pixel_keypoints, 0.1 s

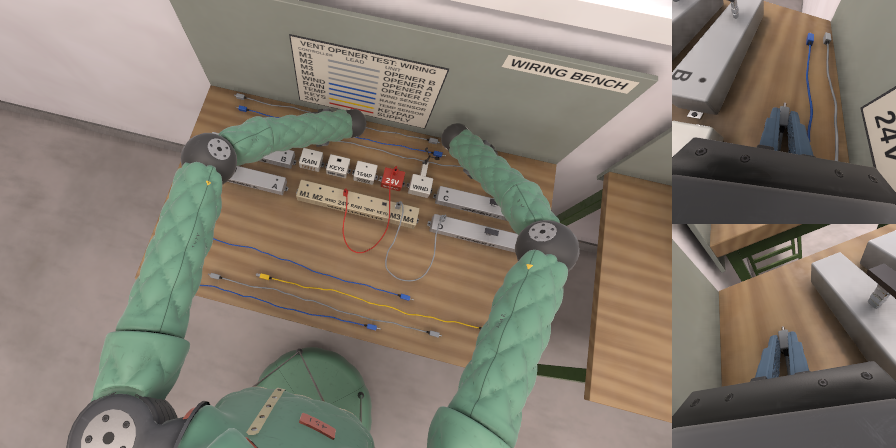R 514 -153 1339, 75 49 45, -42 87 -25, 13. L -116 -310 1387, -79 -4 61, 25 -93 27, 13. Base. Camera 1265, 0 -28 -96

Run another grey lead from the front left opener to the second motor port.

R637393495660421494658429496 L492351495465353494464361497 B500500500
